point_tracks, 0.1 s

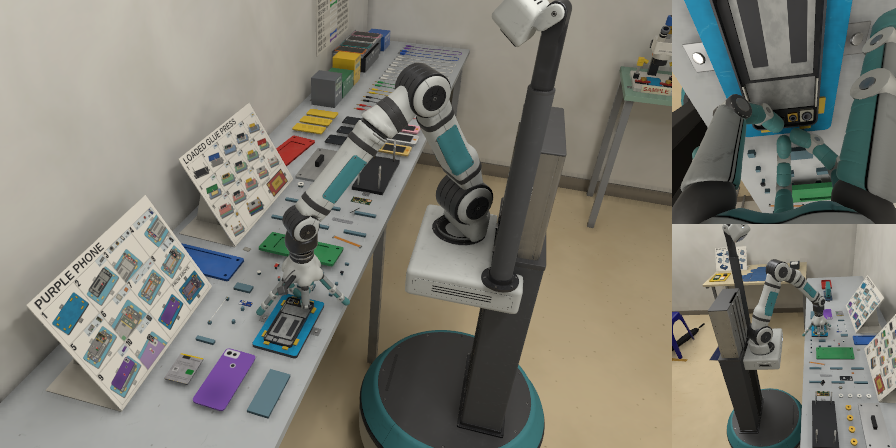R -86 196 1504, -2 79 61, -19 -61 77, 14, tips 0 -15 131, 113 -37 129, 9 12 132, -9 12 133, -107 -35 134. Base. Camera 1033, 1 -82 -57
0: (301.0, 264.1, 1.431)
1: (302.8, 303.4, 1.491)
2: (300.9, 294.1, 1.518)
3: (0.000, -0.015, 0.131)
4: (0.113, -0.037, 0.129)
5: (0.009, 0.012, 0.132)
6: (-0.009, 0.012, 0.133)
7: (-0.107, -0.035, 0.134)
base: (0.000, 0.000, 0.000)

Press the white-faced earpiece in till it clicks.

0: (301.4, 267.9, 1.437)
1: (303.1, 306.9, 1.497)
2: (301.2, 297.3, 1.524)
3: (0.000, -0.015, 0.132)
4: (0.113, -0.037, 0.130)
5: (0.009, 0.013, 0.132)
6: (-0.009, 0.013, 0.132)
7: (-0.110, -0.036, 0.131)
